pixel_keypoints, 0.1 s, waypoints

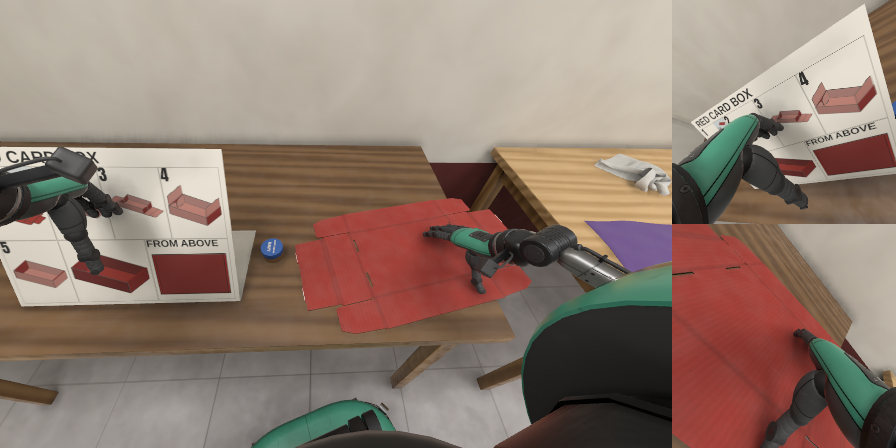R 281 98 613, -2 66 75, -44 -68 59, 96, tips 15 -37 105, 26 139 101, -7 149 106, -18 140 102, -31 125 83. L -359 17 391, -4 67 74, 34 71 -62, 96, tips 15 12 123, 21 -106 124, 4 -106 125, -13 -107 122, -28 -104 102. Base. Head -20 42. Camera 1306, 4 -67 -74

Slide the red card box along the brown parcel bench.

R634518498631593495598538497t500500500i500500500m501492507r502500500l500500501 L206421502260560502277478501 E497501
